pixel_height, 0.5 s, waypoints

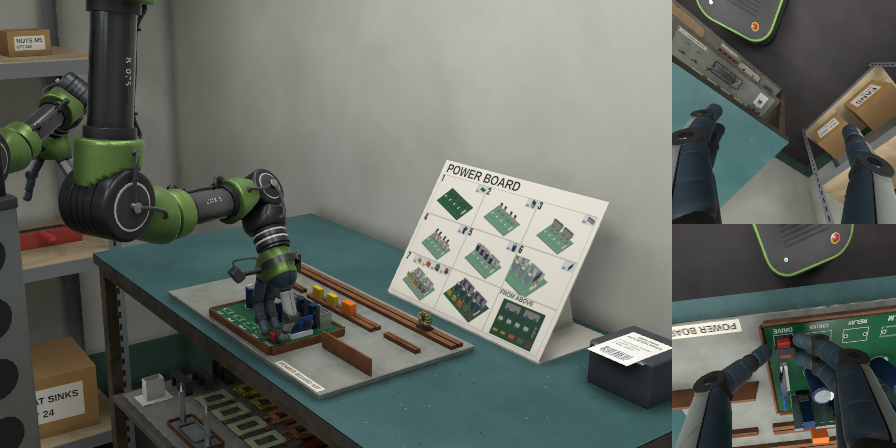R -104 607 1434, -2 100 3, -56 -4 83, 23, tips 0 -22 145, 12 18 146, -12 19 146. L -602 479 1853, 0 100 0, -94 0 35, 126, tips 0 75 145, 12 -74 147, -12 -74 147. Base. Camera 654, 0 28 96, 100 0 0

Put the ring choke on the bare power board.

R290287106502445495502t500500500i500502500m500502500 L055197175 B500500500
